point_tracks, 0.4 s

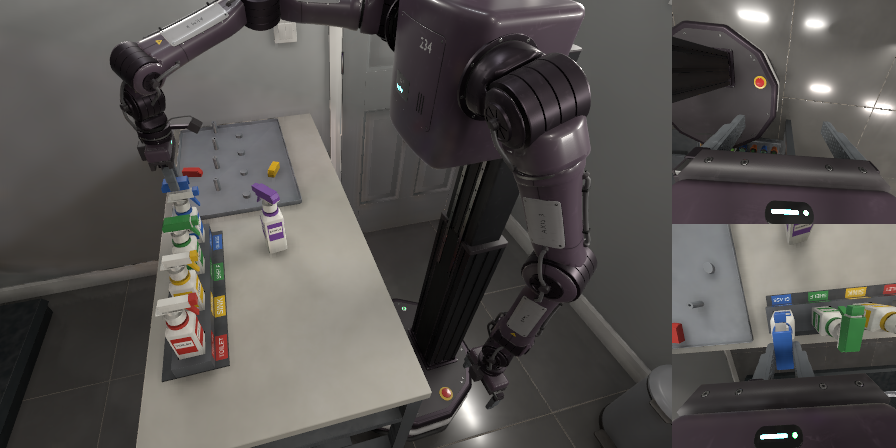R -393 -102 894, 0 72 69, 25 67 -70, 23. L 406 457 1051, 1 72 70, 28 66 -69, 110. Base. Camera 1625, 0 -72 -69
0: (156.8, 137.4, 0.812)
1: (173.7, 176.0, 0.909)
2: (172.7, 186.4, 0.879)
10: (488.9, 364.1, 0.968)
11: (490.3, 406.1, 1.006)
12: (465.4, 362.0, 1.096)
base: (0.000, 0.000, 0.000)

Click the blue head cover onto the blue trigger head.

0: (158.3, 140.8, 0.820)
1: (174.8, 181.4, 0.910)
2: (174.3, 186.3, 0.895)
10: (488.9, 364.1, 0.968)
11: (490.3, 406.2, 1.006)
12: (465.3, 362.0, 1.096)
